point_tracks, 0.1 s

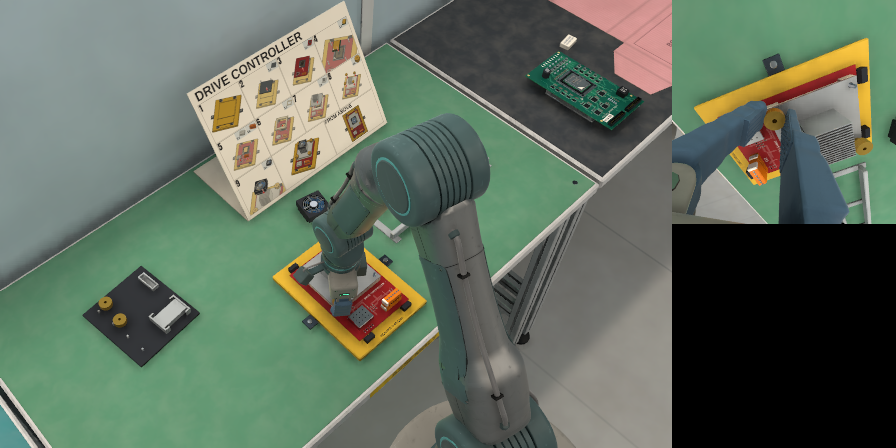R 5 134 1429, -2 51 86, -11 -85 51, 23. Base. Camera 1273, 1 -60 -80
0: (339.6, 264.0, 1.326)
1: (339.2, 303.8, 1.418)
2: (336.6, 283.2, 1.440)
base: (0.000, 0.000, 0.000)

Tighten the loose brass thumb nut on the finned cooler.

0: (338.7, 264.1, 1.326)
1: (338.4, 298.4, 1.424)
2: (342.0, 289.4, 1.433)
